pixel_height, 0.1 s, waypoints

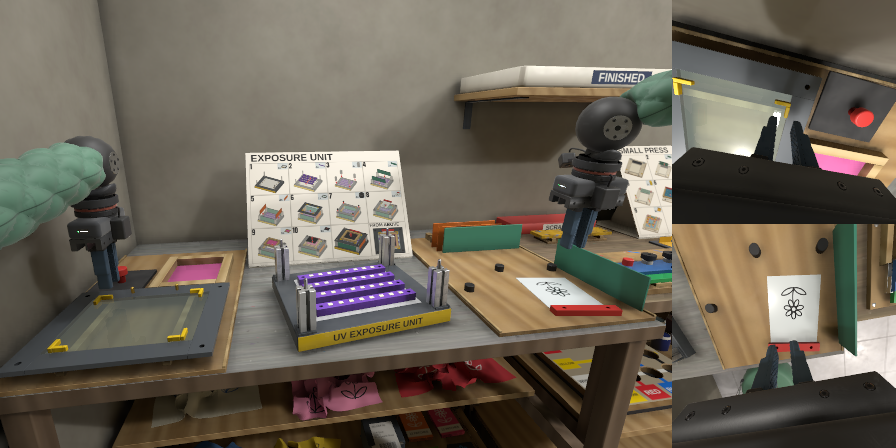R 439 218 640, -3 99 10, 98 1 20, 18. L -412 279 609, -1 100 0, -17 0 99, 20. Base. Camera 353, 0 28 96, 100 0 0

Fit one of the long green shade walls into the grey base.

R609242124496501498500 L108277074 B500500500
